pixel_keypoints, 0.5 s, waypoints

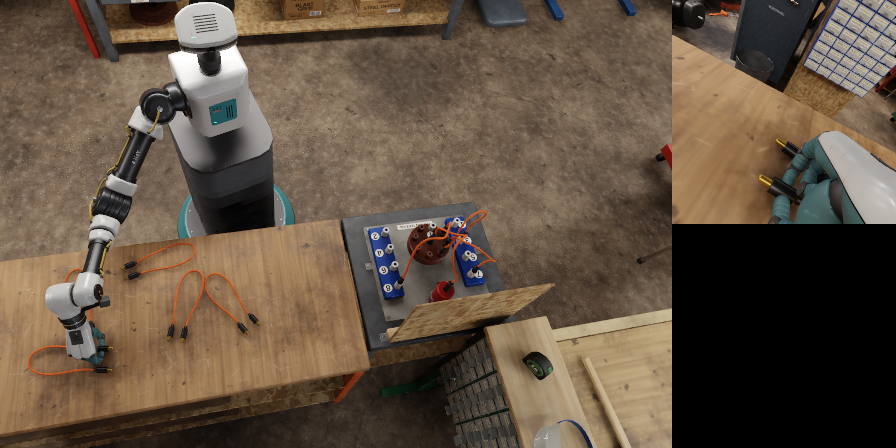R -683 370 1461, 9 42 90, 12 89 -43, 2, tips 19 34 105, 18 58 108, 7 44 71, -10 41 63, -21 39 57. Base. Camera 2387, 10 -45 -89

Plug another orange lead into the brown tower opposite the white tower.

R251663469258669469257676472t504529479i508470475m500500495r500501495l500501497 B500500500
